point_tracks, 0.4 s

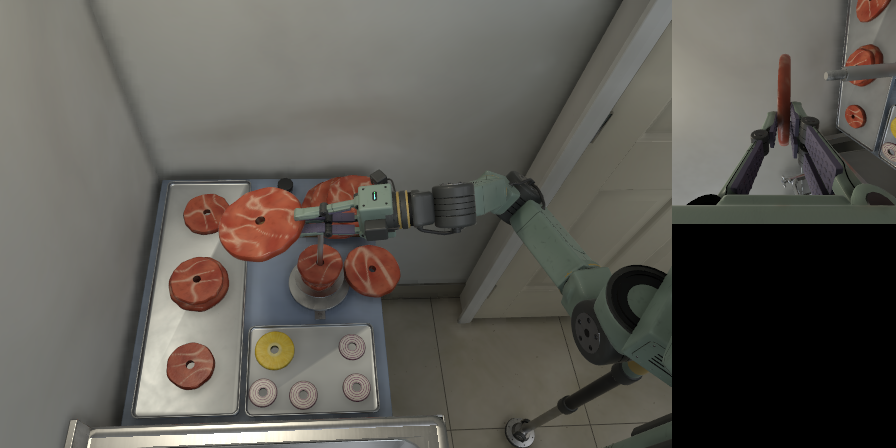R -50 -8 887, -99 9 14, 17 59 79, 15. Base. Camera 1089, 4 -54 -84
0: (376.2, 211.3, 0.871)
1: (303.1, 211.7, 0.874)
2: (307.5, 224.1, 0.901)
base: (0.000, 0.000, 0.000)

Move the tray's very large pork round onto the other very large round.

0: (409.1, 171.9, 0.908)
1: (339.3, 167.9, 0.902)
2: (340.1, 180.3, 0.925)
